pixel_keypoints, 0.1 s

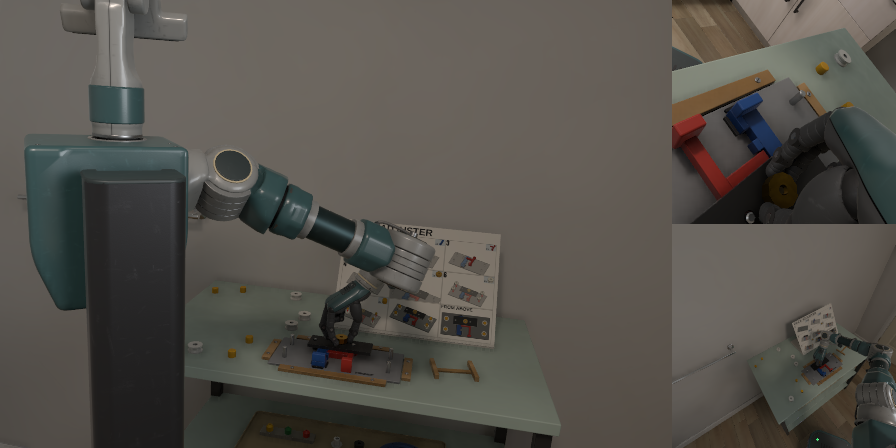R 11 271 1339, -6 97 22, -97 0 -24, 20, tips 16 26 124, 24 60 125, 7 63 125, -10 40 61, -21 40 55. Base. Camera 1478, 7 -97 -23

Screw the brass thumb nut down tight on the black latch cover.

R508597503510669498499666510t500517496i498489496m499491497r500500498l500500498 B500500500
